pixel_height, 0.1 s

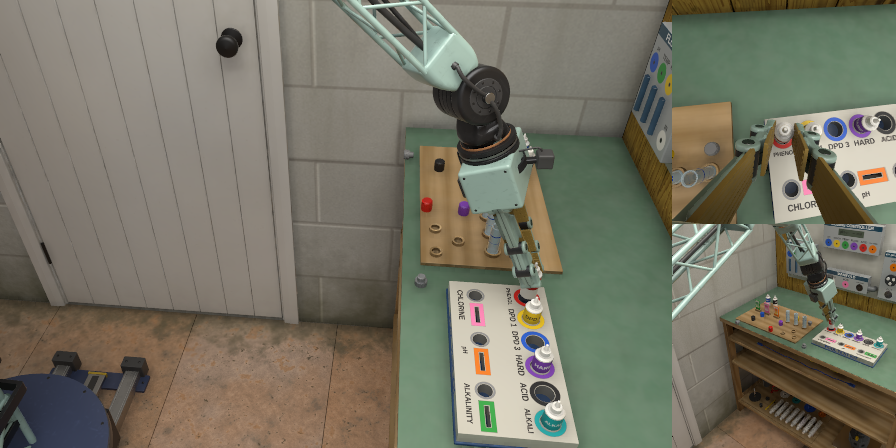R 327 725 750, 40 91 -15, -35 0 -94, 27. Camera 821, 0 64 77, 100 0 0

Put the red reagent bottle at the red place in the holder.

R528271089500500500497
